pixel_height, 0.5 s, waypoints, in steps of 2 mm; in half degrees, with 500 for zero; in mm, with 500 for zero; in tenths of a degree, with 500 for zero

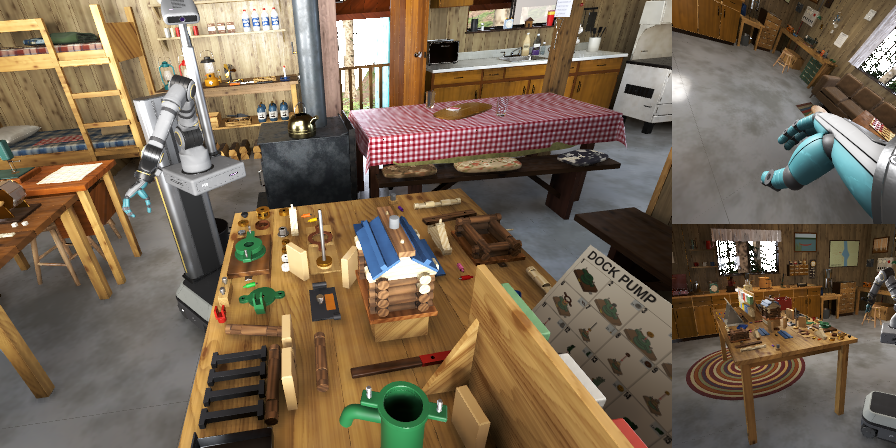R -751 587 1201, 17 96 -23, -82 0 -58, 42, tips 12 12 105, 18 66 105, 4 67 105. Base. Camera 1545, -3 49 87, 100 6 0

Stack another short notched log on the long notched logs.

R140211479500500500501t500499500i500501501m500500500 B518388682
